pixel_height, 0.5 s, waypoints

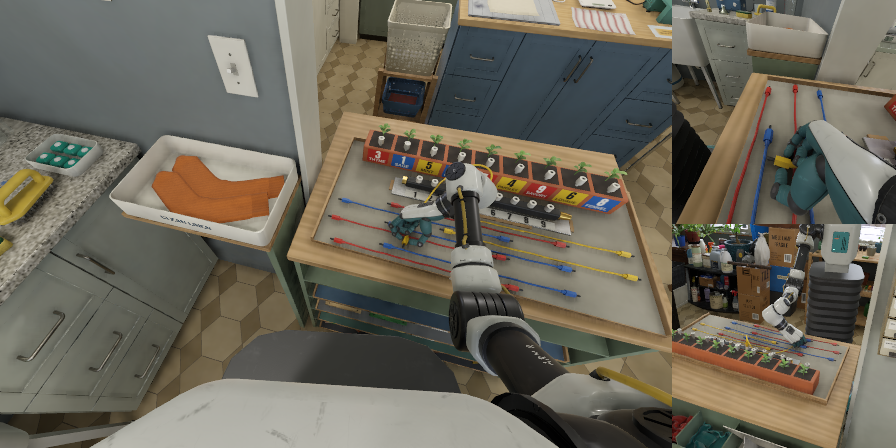R 186 677 378, -19 88 -43, -86 6 51, 9, tips 18 30 106, 18 64 108, 6 44 74, -10 40 68, -21 39 59. Base. Head 3 57. Camera 687, 0 84 54, 100 0 0

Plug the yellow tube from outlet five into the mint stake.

R404242008500500500493t500505500i501495500m500500500r500500498l501500501 B500500500
